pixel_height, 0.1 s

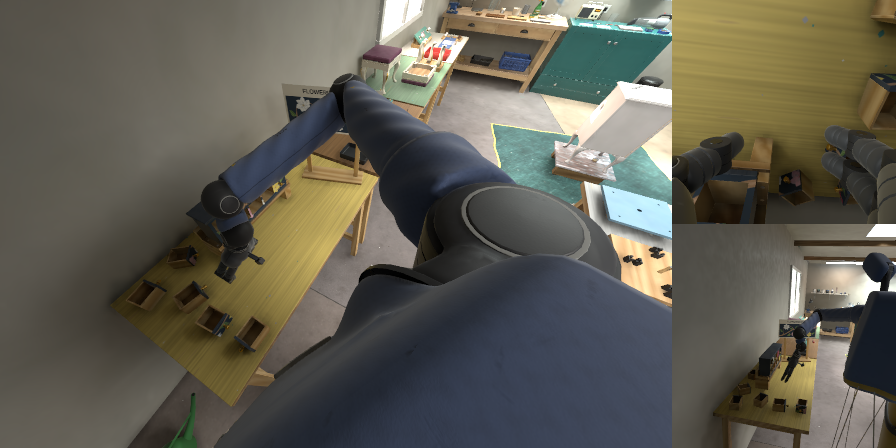R -341 712 365, -35 93 16, -44 -1 -90, 82, tips 0 -53 177, 15 52 178, -15 52 178. Base. Camera 864, 0 80 60, 100 0 0

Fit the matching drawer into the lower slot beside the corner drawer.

R229278142500499500501t500500500i500500500m500500500 B500500500
